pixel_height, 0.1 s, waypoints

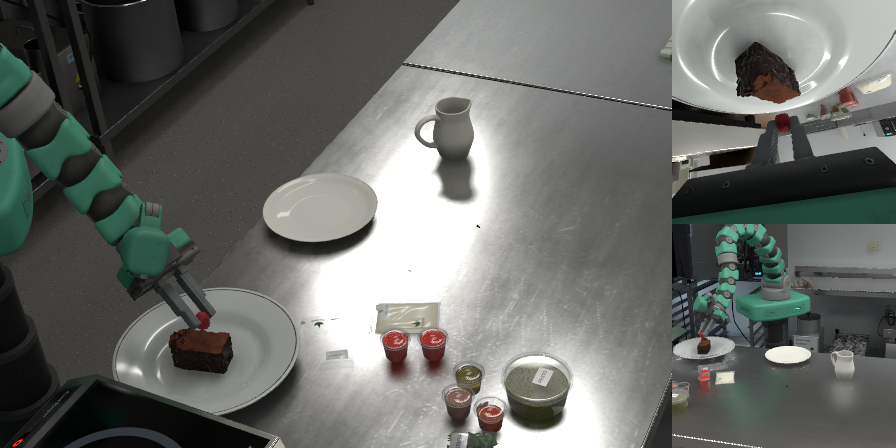R -294 1044 1210, 58 62 -53, 67 1 74, 18. Camera 1140, -6 60 80, 100 9 0

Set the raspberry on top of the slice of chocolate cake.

R201325076500500500499
